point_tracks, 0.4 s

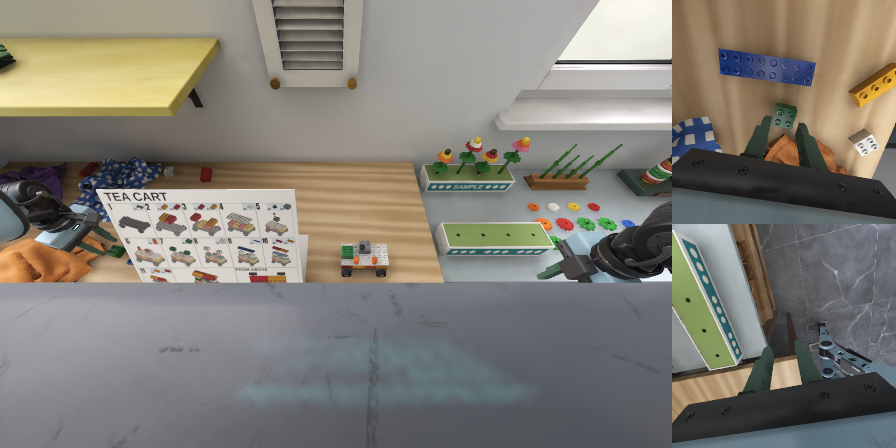R 438 125 456, -1 55 84, 1 84 -55, 30. L -665 62 645, 0 55 84, -22 82 -53, 35. Base. Head 0 57. Camera 622, 0 -55 -84
0: (611.7, 260.4, 0.355)
1: (543.8, 272.4, 0.469)
2: (557.0, 296.9, 0.442)
10: (61.4, 221.5, 0.544)
11: (96.5, 252.9, 0.630)
12: (111.1, 236.4, 0.660)
base: (0.000, 0.000, 0.000)
head: (0.001, 0.994)

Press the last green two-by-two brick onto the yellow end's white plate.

0: (611.7, 260.4, 0.355)
1: (543.8, 272.5, 0.469)
2: (557.0, 296.9, 0.442)
10: (63.6, 222.8, 0.547)
11: (98.9, 253.1, 0.634)
12: (112.1, 238.1, 0.661)
head: (0.002, 0.992)
